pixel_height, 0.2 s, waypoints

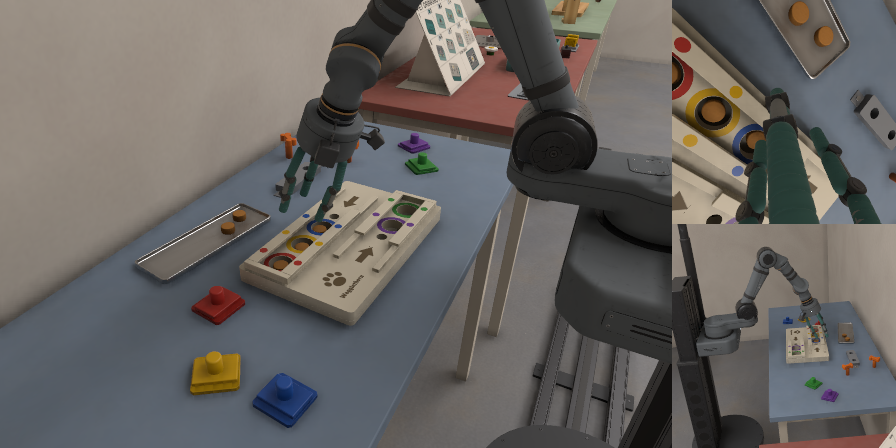R -62 485 832, -30 93 19, -80 -36 48, 62. Base. Camera 555, 0 54 84, 100 0 0

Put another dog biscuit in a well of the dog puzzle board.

R302207058500500500500 B500500500
